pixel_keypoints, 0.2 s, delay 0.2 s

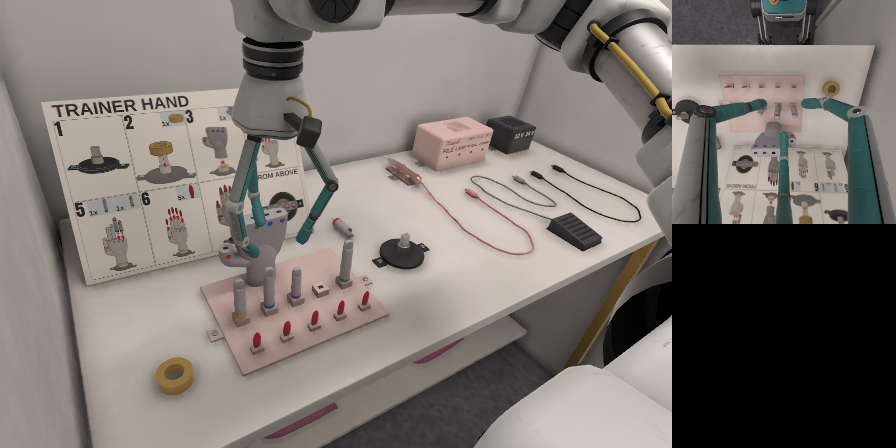R -82 13 546, -9 82 56, -100 -6 -7, 60, tips 0 -36 199, 32 18 199, -32 18 199. Camera 525, 8 -82 -56

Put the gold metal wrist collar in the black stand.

R383453485423577487356572486t500500500i499500500m501500500
